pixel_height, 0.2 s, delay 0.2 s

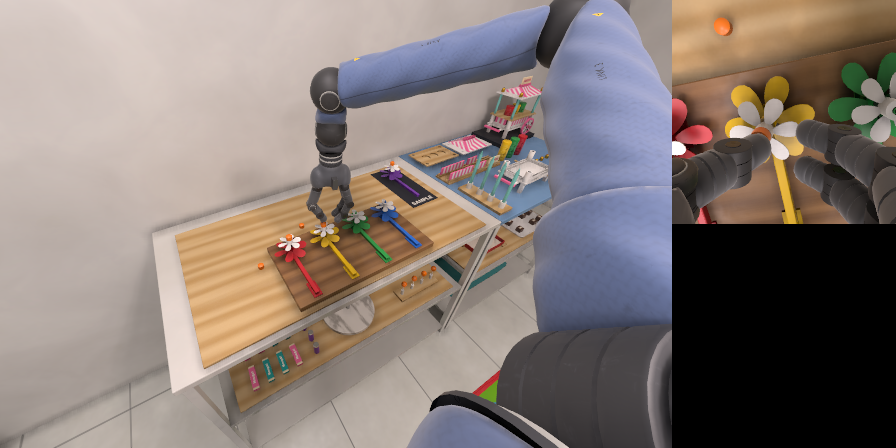R -19 534 649, -3 100 -1, 96 3 27, 18, tips 0 -21 178, 15 18 178, -15 19 178. Base. Head -28 41. Camera 660, 0 66 75, 100 0 0

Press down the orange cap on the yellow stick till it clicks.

R329212136500500497515t500486503i500503500m500502500 B500500500
